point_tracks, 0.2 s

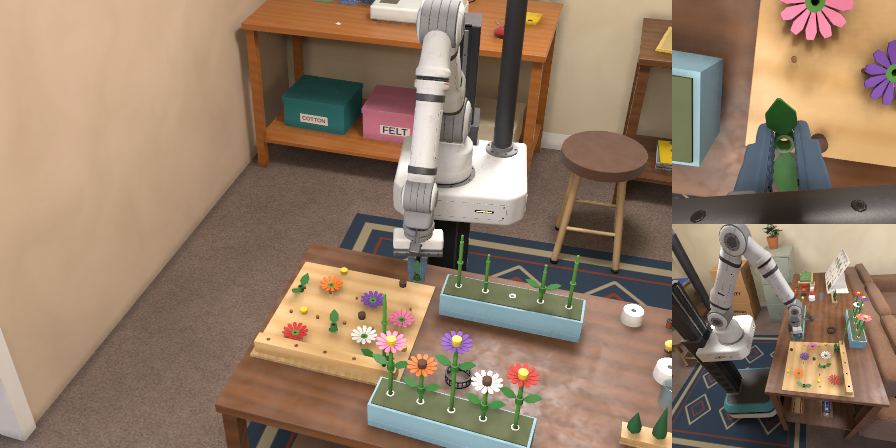R 189 120 1893, 3 81 59, -100 -2 9, 14. Base. Camera 1279, -3 -81 -58
0: (417.3, 233.1, 1.823)
1: (423.4, 274.6, 1.892)
2: (408.7, 274.2, 1.895)
base: (0.000, 0.000, 0.000)

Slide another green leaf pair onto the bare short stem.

0: (418.5, 221.9, 1.803)
1: (423.4, 263.6, 1.874)
2: (410.7, 264.5, 1.872)
